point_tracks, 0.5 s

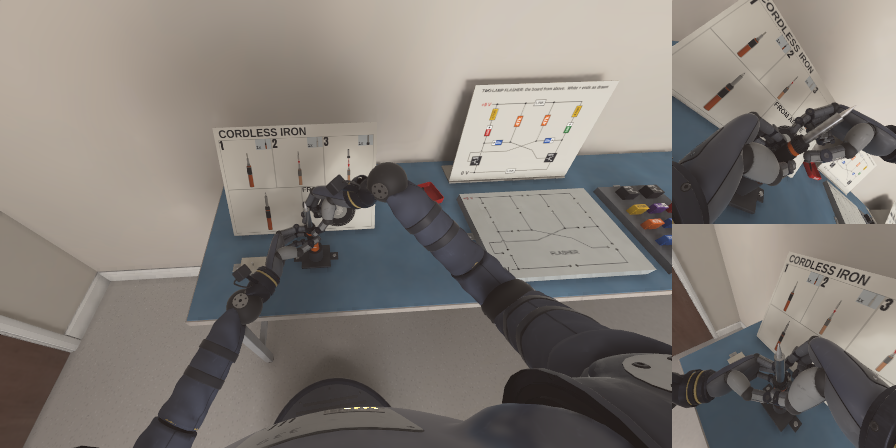R -60 3 615, -44 75 49, -55 -66 51, 17, tips 15 24 124, 15 69 125, 6 43 74, -10 40 66, -21 39 60. L -57 27 644, 92 -32 24, 40 73 -55, 15, tips 15 -31 124, 18 -61 125, 4 -63 125, -12 -65 120, -28 -60 109. Base. Head -8 53. Camera 640, 0 -61 -80
0: (331.4, 182.0, 0.556)
1: (313.6, 229.5, 0.605)
2: (305.6, 219.0, 0.624)
3: (0.015, 0.024, 0.124)
4: (0.015, 0.069, 0.125)
5: (0.006, 0.043, 0.074)
6: (-0.010, 0.040, 0.066)
7: (-0.021, 0.039, 0.060)
10: (264.4, 250.7, 0.615)
11: (314.5, 239.4, 0.635)
12: (309.4, 228.6, 0.654)
13: (0.015, -0.031, 0.124)
14: (0.018, -0.061, 0.125)
15: (0.004, -0.063, 0.125)
16: (-0.012, -0.065, 0.120)
17: (-0.028, -0.060, 0.109)
base: (0.000, 0.000, 0.000)
head: (-0.142, 0.920)

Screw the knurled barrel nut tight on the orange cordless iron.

0: (332.3, 181.5, 0.556)
1: (313.9, 228.3, 0.606)
2: (307.0, 219.4, 0.623)
3: (0.015, 0.025, 0.124)
4: (0.015, 0.062, 0.125)
5: (0.006, 0.043, 0.075)
7: (-0.022, 0.039, 0.060)
10: (262.7, 251.5, 0.615)
11: (311.8, 237.7, 0.638)
12: (308.9, 231.5, 0.649)
13: (0.018, -0.060, 0.113)
14: (0.020, -0.041, 0.117)
15: (0.004, -0.056, 0.123)
16: (-0.012, -0.060, 0.119)
17: (-0.028, -0.058, 0.109)
head: (-0.141, 0.918)
